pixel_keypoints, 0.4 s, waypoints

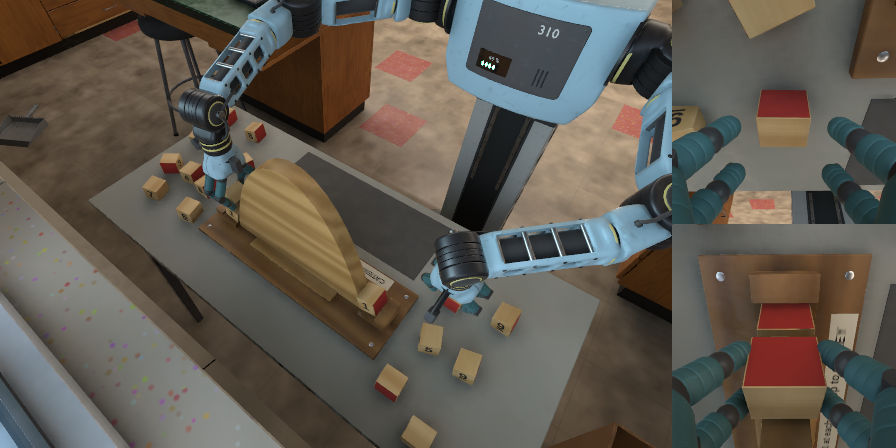R -227 -67 881, 7 65 75, 62 -62 48, 40, tips 19 -28 131, 19 28 131, -19 28 131, -19 -28 131. L 234 129 762, 24 35 90, -77 -50 40, 56, tips 19 36 131, 19 -36 131, -19 -36 131, -19 35 131. Base. Camera 1520, -1 -61 -79

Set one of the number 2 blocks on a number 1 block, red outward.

R386401515394471518408453509t500507499i500489498m500490498r500510498 L618584561599586553634620553t500500500i500500500m500500500r500500500 B500500500
